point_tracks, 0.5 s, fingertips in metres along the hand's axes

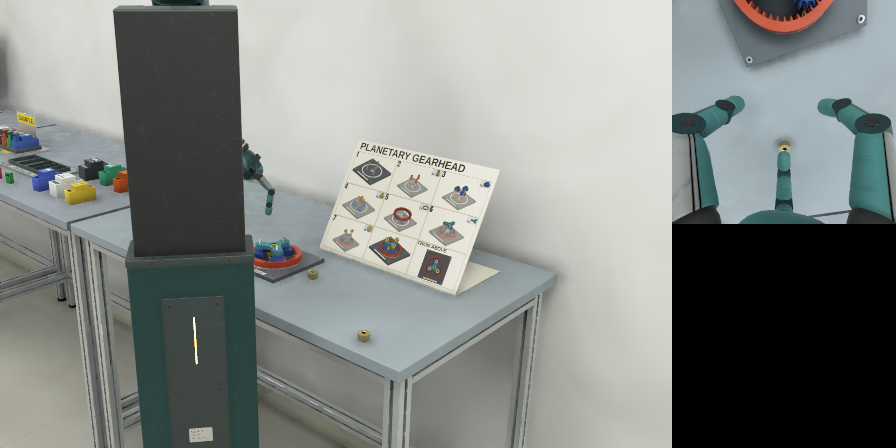R -240 -37 2029, 0 94 34, -100 0 -1, 94, tips 0 -60 153, 46 26 153, -46 26 153. Base. Camera 745, 1 -94 -34
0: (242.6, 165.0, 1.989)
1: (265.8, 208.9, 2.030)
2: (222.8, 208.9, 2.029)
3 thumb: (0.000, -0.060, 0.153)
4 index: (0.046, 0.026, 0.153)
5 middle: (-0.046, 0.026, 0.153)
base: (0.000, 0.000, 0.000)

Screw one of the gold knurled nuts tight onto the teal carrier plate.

0: (227.5, 169.3, 2.085)
1: (246.4, 210.4, 2.132)
2: (211.8, 211.7, 2.119)
3 thumb: (0.000, -0.051, 0.153)
4 index: (0.037, 0.022, 0.153)
5 middle: (-0.037, 0.021, 0.153)
